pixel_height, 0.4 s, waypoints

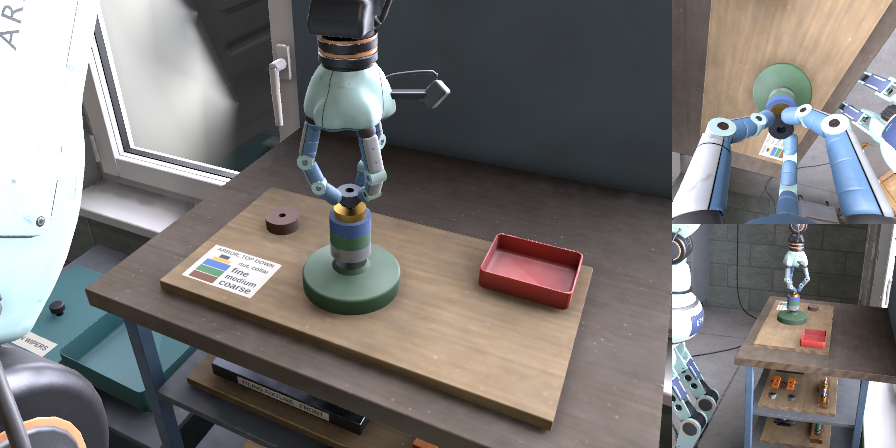R 8 340 582, 1 100 0, -57 0 -82, 23, tips 0 -21 146, 16 -4 142, -12 17 145. Base. Camera 494, -2 55 83, 100 3 0

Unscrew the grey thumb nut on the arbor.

R349189154500500500485t500519491i486510498m506473490 B500500500
